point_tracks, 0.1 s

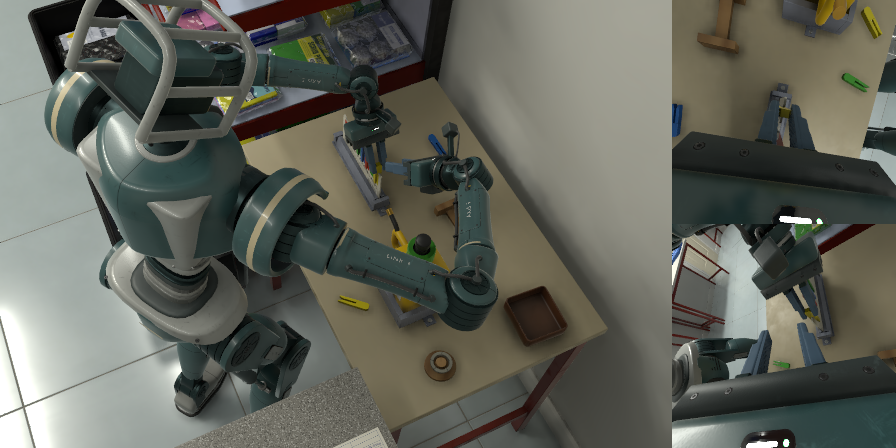R 132 -123 1659, -61 -16 77, 79 -19 58, 36. L 95 -132 1793, 18 80 57, -90 36 -23, 15. Base. Camera 1596, 1 -52 -86
0: (438.9, 170.9, 1.566)
1: (388.1, 166.5, 1.642)
2: (407.9, 162.6, 1.675)
10: (368.7, 118.4, 1.725)
11: (369.9, 167.5, 1.789)
12: (383.6, 162.2, 1.797)
base: (0.000, 0.000, 0.000)

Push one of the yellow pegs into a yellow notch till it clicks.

0: (438.9, 170.8, 1.565)
1: (388.1, 166.4, 1.642)
2: (407.9, 162.5, 1.675)
10: (368.5, 118.8, 1.726)
11: (372.1, 166.7, 1.793)
12: (380.0, 163.7, 1.798)
